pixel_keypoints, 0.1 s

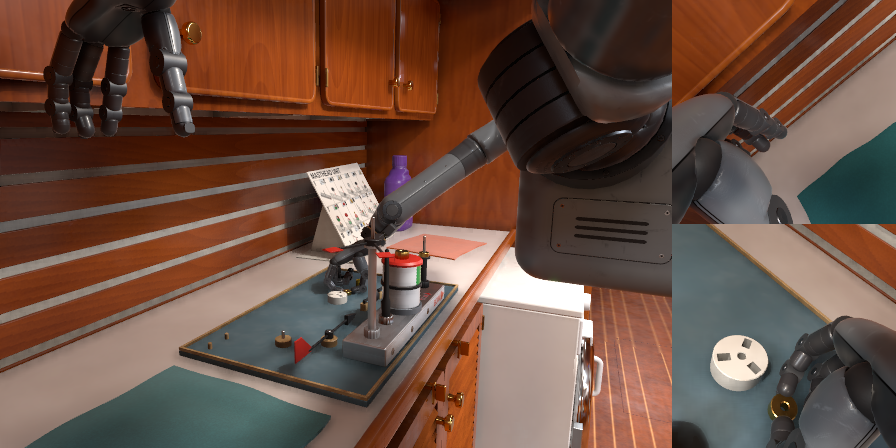R 24 166 1120, -2 100 -4, -99 -1 11, 7, tips 17 29 107, 25 60 109, 6 44 71, -13 40 63. L -182 -93 436, 0 98 20, 87 10 -49, 96, tips 17 13 122, 29 -106 123, 6 -107 125, -18 -107 121. Base. Camera 390, -1 -98 -20

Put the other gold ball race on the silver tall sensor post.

R509518498514595498504594497t501504498i500493497m500500498r500500498 L289140500 B500500500
